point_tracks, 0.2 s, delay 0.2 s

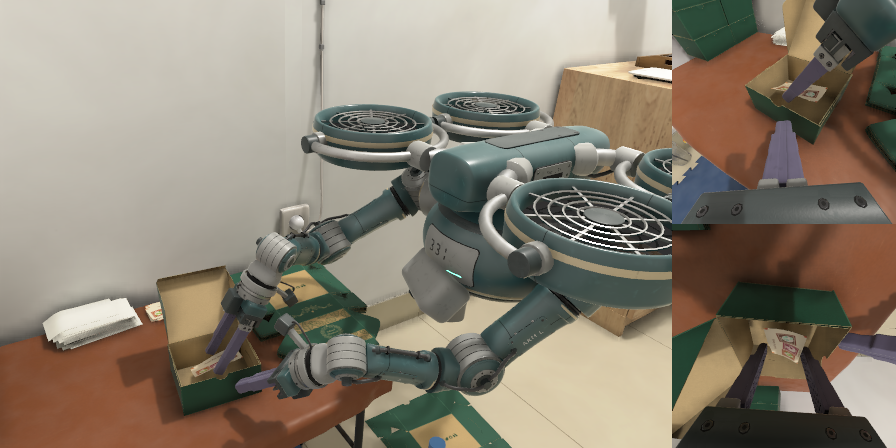R -220 245 973, -50 85 16, 44 41 -80, 49. L -160 281 923, -77 35 53, 40 -40 83, 0. Camera 1077, 3 -90 -44
0: (246.5, 302.5, 0.954)
1: (210.6, 345.4, 1.000)
2: (220.4, 368.2, 0.946)
10: (293.5, 370.6, 0.859)
11: (246.4, 380.6, 0.931)
12: (240.3, 388.1, 0.915)

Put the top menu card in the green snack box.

0: (247.4, 321.1, 0.972)
1: (212.1, 362.5, 1.018)
2: (221.7, 385.6, 0.964)
10: (291.8, 368.8, 0.864)
11: (245.0, 378.9, 0.936)
12: (238.9, 386.2, 0.920)
